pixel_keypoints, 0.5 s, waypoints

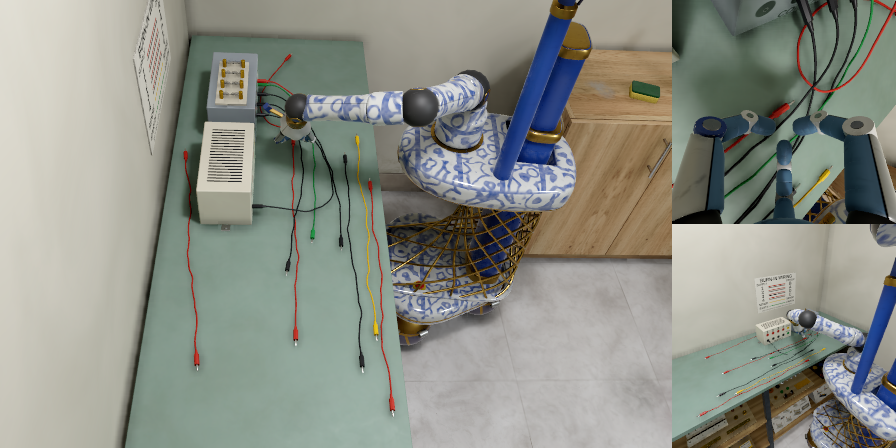R -126 -269 1980, -11 14 98, 84 -52 17, 22, tips 0 -19 133, 17 10 132, -16 10 132. Base. Camera 1397, 7 -65 -76

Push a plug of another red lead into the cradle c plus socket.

R458350501450375501465362501t500500500i499499500m500500500 B500500500
